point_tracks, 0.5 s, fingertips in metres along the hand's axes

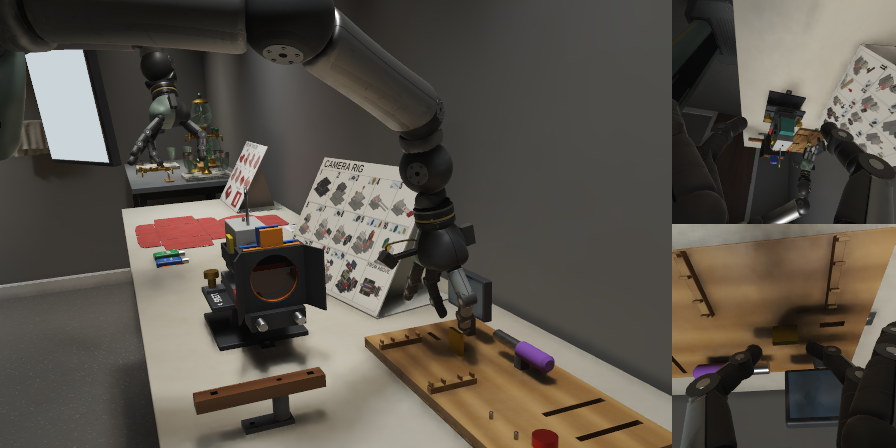R 178 139 939, 21 94 26, -34 -18 92, 47, tips 0 -33 145, 23 100 131, 0 32 146, -23 103 129. L -350 -150 1377, 29 93 -22, 86 -15 49, 80, tips 0 50 144, 23 -103 129, 0 -48 146, -23 -102 129. Base. Camera 406, -5 -98 -21
0: (437.9, 240.2, 0.908)
1: (462.6, 320.4, 0.908)
2: (439.9, 306.6, 0.970)
3 thumb: (0.000, -0.033, 0.145)
4 index: (0.023, 0.100, 0.131)
5 middle: (0.000, 0.032, 0.146)
6 ring: (-0.023, 0.103, 0.129)
10: (167.5, 108.7, 1.404)
11: (200.9, 154.2, 1.401)
12: (157.1, 158.4, 1.353)
13 thumb: (0.000, 0.050, 0.144)
14 index: (0.023, -0.103, 0.129)
15 middle: (0.000, -0.048, 0.146)
16 ring: (-0.023, -0.102, 0.129)
base: (0.000, 0.000, 0.000)

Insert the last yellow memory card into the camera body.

0: (440.4, 255.4, 0.916)
1: (464.5, 335.0, 0.917)
2: (441.3, 320.1, 0.979)
3 thumb: (0.000, -0.034, 0.145)
4 index: (0.023, 0.103, 0.129)
6 ring: (-0.023, 0.102, 0.129)
10: (167.5, 108.7, 1.404)
11: (201.0, 154.2, 1.401)
12: (157.1, 158.4, 1.353)
